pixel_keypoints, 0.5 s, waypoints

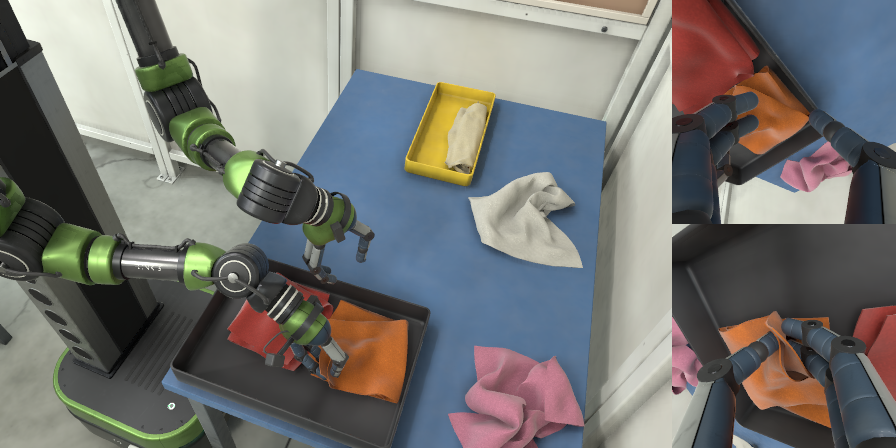R -11 244 913, 35 75 56, -79 -8 61, 0, tips 0 -10 146, 12 6 147, -12 6 148. L 14 71 943, 22 67 71, 88 -45 15, 46, tips 0 32 145, 12 -31 147, -12 -31 147. Base. Camera 892, 0 -66 -75

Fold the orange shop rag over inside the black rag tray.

R459639493498709488489705490t500525486i500481490m500479489 L497498499522551508492584492t500500500i500500500m500500500 B500500500
